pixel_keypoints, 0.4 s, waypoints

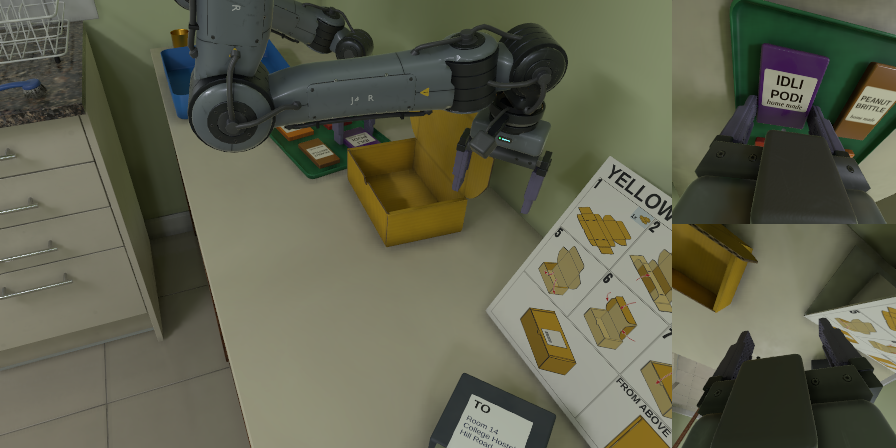R 233 -49 791, -1 72 69, 88 34 -34, 94. L 43 -220 1291, 1 78 63, -87 32 -38, 74. Base. Camera 1461, -1 -78 -63

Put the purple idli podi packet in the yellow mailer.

L517289495502366497531352494 B500500500
